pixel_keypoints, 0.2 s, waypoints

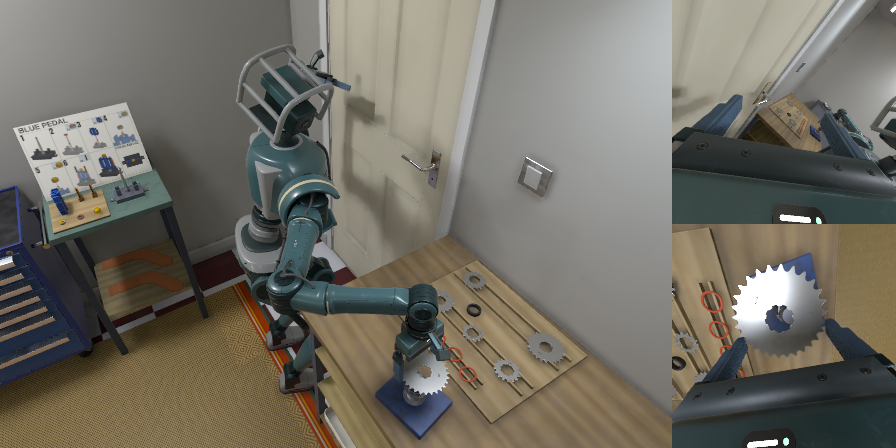R 194 331 1027, 5 80 60, -80 39 -45, 109. L 11 -507 1579, 79 45 -42, -53 17 -83, 110. Base. Camera 1063, -1 -75 -66

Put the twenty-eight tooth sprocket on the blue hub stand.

R578661498592690496556730500 L477279500 B500500500
